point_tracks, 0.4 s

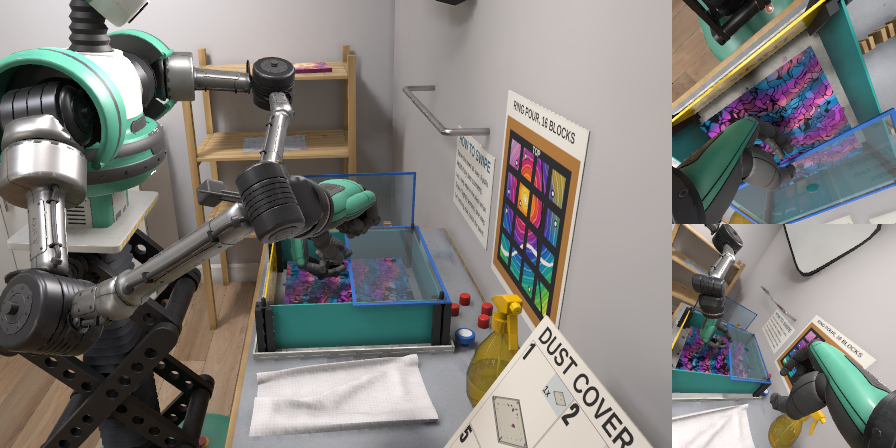R 11 25 753, 24 65 72, 40 -74 53, 17, tips 15 24 124, 16 69 126, 7 44 74, -10 40 66, -21 39 60. L 12 69 1114, 91 33 26, 40 -87 -28, 15, tips 14 -32 125, 24 -62 125, 6 -62 125, -10 -40 66, -21 -40 59. Base. Camera 613, -2 -92 -39
0: (319.7, 178.7, 0.666)
1: (337.4, 252.3, 0.743)
2: (348.3, 231.3, 0.762)
3: (0.015, 0.024, 0.124)
4: (0.016, 0.069, 0.126)
5: (0.007, 0.044, 0.074)
6: (-0.010, 0.040, 0.066)
7: (-0.021, 0.039, 0.060)
10: (284.6, 238.5, 1.083)
11: (344.4, 250.4, 1.109)
12: (337.4, 265.4, 1.118)
13: (0.014, -0.032, 0.125)
14: (0.024, -0.062, 0.125)
15: (0.006, -0.062, 0.125)
16: (-0.010, -0.040, 0.066)
17: (-0.021, -0.040, 0.059)
base: (0.000, 0.000, 0.000)

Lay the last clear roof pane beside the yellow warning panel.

0: (319.8, 178.6, 0.666)
1: (337.5, 252.2, 0.743)
2: (348.3, 231.4, 0.762)
3: (0.016, 0.024, 0.124)
6: (-0.010, 0.041, 0.065)
7: (-0.021, 0.039, 0.059)
10: (277.9, 226.2, 1.071)
11: (338.4, 238.5, 1.097)
12: (331.4, 253.7, 1.107)
13: (0.015, -0.032, 0.125)
